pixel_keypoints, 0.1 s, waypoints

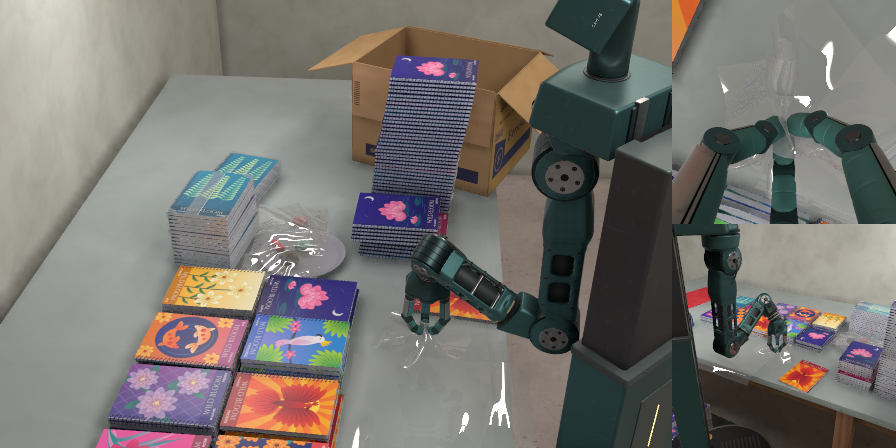R 183 212 1798, -1 83 55, -11 55 -83, 2, tips 0 -6 153, 10 6 153, -9 5 152. Camera 1215, -1 -84 -54

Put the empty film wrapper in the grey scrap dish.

R584573493582630501581659483t500532477i464479467m534480467
